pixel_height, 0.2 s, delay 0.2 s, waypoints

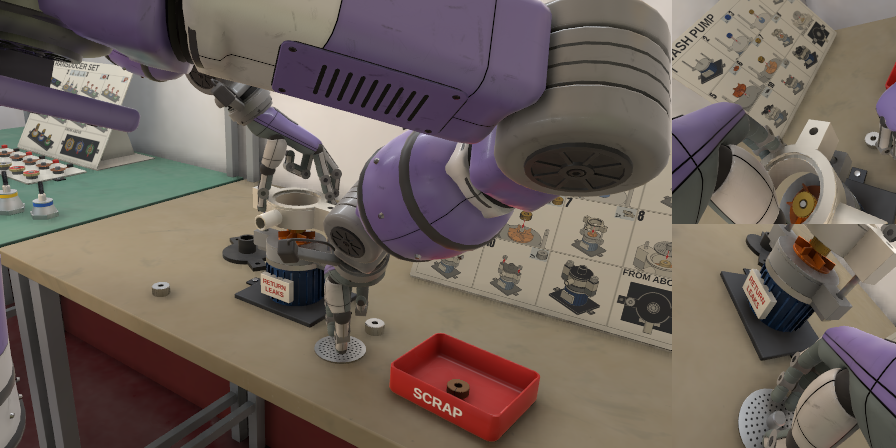R 15 393 677, 0 100 -1, -6 0 100, 25, tips 15 27 124, 23 67 125, 6 67 125, -10 40 66. L -51 257 825, 2 100 -4, -97 1 -23, 84, tips 16 2 125, 23 -98 127, 6 -95 126, -10 -43 56. Base. Camera 416, 1 33 94, 100 -3 0

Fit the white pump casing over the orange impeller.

R339334023500501500501t500500500i500500500m500500500r500500500 L295201156500500500484t499477501i499509502m501514499r500500500 B499501500
